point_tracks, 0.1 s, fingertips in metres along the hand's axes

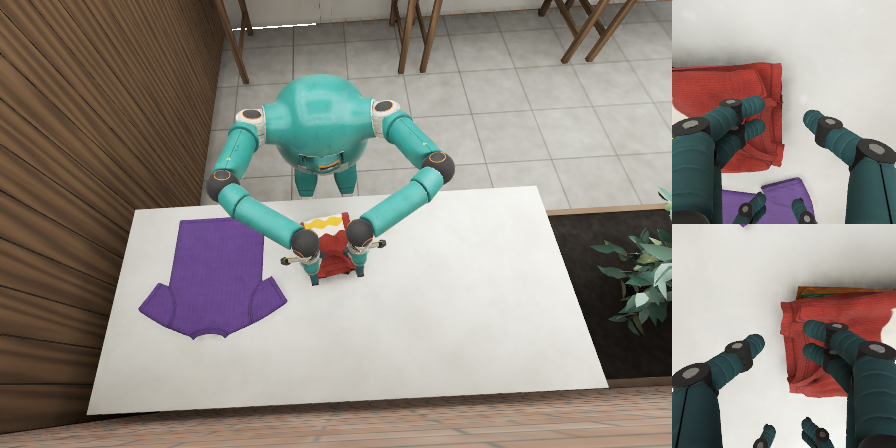R -71 145 1067, 3 41 91, -18 -90 41, 34, tips 0 -26 145, 12 25 147, -12 25 146. L 65 121 1073, 2 42 91, 17 89 -42, 34, tips 0 26 146, 12 -25 147, -12 -25 147. Base. Camera 1963, -4 -43 -90
0: (308.9, 256.7, 0.958)
1: (314.0, 276.9, 1.056)
2: (311.4, 260.7, 1.078)
3 thumb: (0.000, -0.026, 0.145)
4 index: (0.012, 0.025, 0.147)
5 middle: (-0.012, 0.025, 0.146)
10: (356.9, 247.7, 0.964)
11: (357.1, 269.0, 1.062)
12: (353.7, 253.1, 1.084)
13 thumb: (0.000, 0.026, 0.146)
14 index: (0.012, -0.025, 0.147)
15 middle: (-0.012, -0.025, 0.147)
base: (0.000, 0.000, 0.000)

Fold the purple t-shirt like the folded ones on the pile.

0: (308.4, 256.8, 0.958)
1: (313.5, 277.0, 1.057)
2: (310.9, 260.8, 1.078)
3 thumb: (0.000, -0.026, 0.146)
10: (356.3, 247.8, 0.964)
11: (356.6, 269.0, 1.062)
12: (353.3, 253.3, 1.084)
15 middle: (-0.012, -0.024, 0.147)
base: (0.001, -0.011, 0.000)
